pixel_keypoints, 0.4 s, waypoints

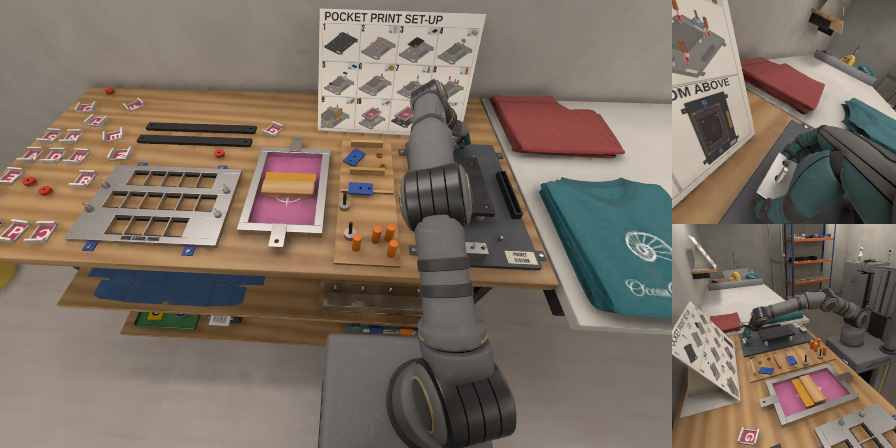R 302 -221 790, 0 26 97, 100 4 -1, 47, tips 12 10 104, 17 69 105, 4 69 105. Base. Head 3 54. Camera 543, 0 -58 -81

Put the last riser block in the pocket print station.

R627338500594378500621379500t500496500i500503500m500503500 B500500500
